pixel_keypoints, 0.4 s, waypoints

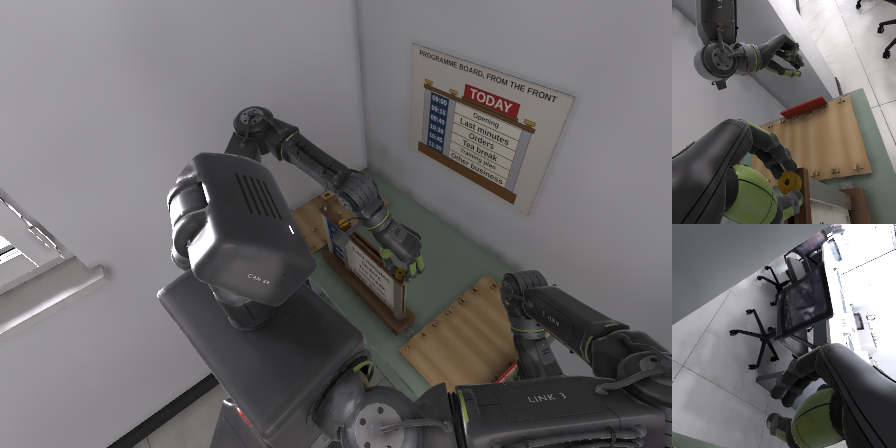R 380 339 719, -19 82 55, 43 57 -70, 13, tips 15 33 124, 24 61 125, 6 60 125, -10 40 66, -21 39 60. L 146 110 818, 12 66 74, -85 -32 42, 18, tips 16 -31 124, 24 -64 125, 6 -65 125, -10 -41 57, -22 -41 52. Base. Camera 939, -12 -67 -73

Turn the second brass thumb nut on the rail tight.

R717695500t500500500i500501500m500500500r500500500l500500500 L564521502561564501565575502t499489497i499505499m500505499r499499499l500500500 B500500500
